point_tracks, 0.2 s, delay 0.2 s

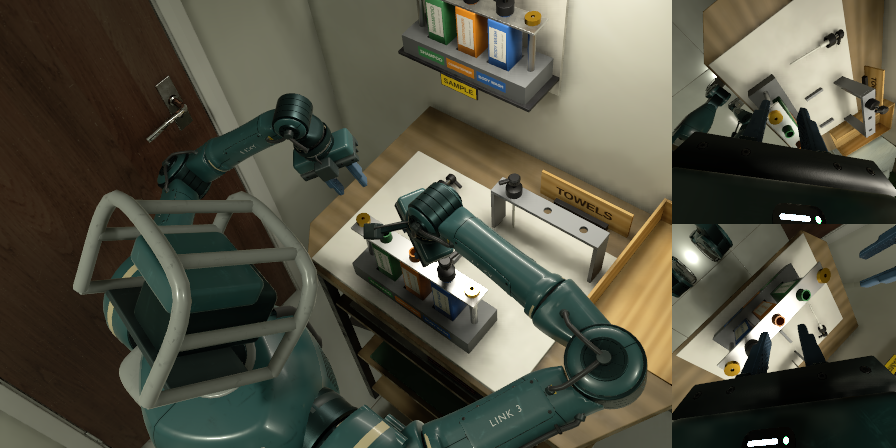R 135 28 1133, -2 23 97, -39 -90 20, 38. L 28 -77 1260, 48 49 72, 88 -31 -37, 39. Base. Camera 1203, -20 -57 -80
0: (425.0, 223.2, 1.016)
1: (421.3, 254.7, 1.127)
2: (407.0, 223.8, 1.139)
10: (318.0, 146.1, 1.173)
11: (363.3, 177.5, 1.249)
12: (336.0, 187.7, 1.271)
base: (0.000, 0.000, 0.000)

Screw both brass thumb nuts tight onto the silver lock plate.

0: (445.3, 225.0, 0.998)
1: (454.8, 261.9, 1.100)
2: (425.0, 243.4, 1.116)
10: (338.3, 160.3, 1.154)
11: (368.4, 191.5, 1.252)
12: (343.0, 209.0, 1.245)
